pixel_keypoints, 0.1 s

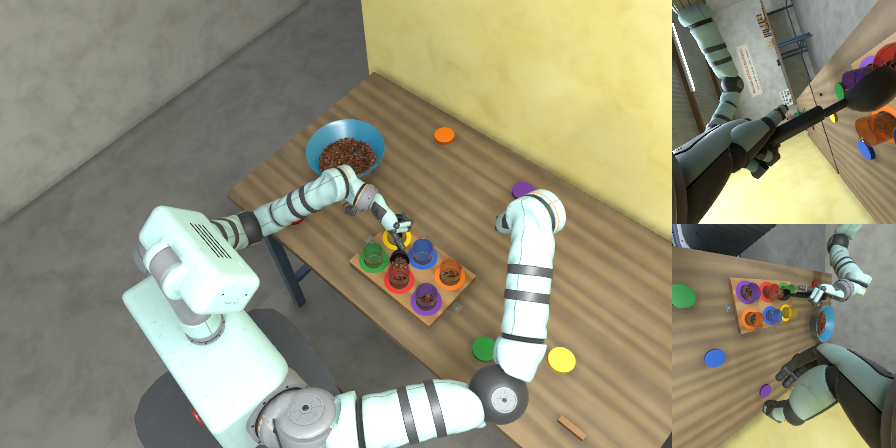R 373 14 1088, 69 17 70, -68 -17 71, 26, tips 13 20 104, 17 59 105, 4 59 105. L 187 -2 1268, 94 10 32, -18 -67 72, 0, tips 55 -80 66, 19 -34 51, 4 -35 46. Base. Camera 1292, -13 -54 -83

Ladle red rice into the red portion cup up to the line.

R659493500698512502679506498t500500500m500500500 L531506487578503487581512489t499500501i501498497m500496498 B500500500
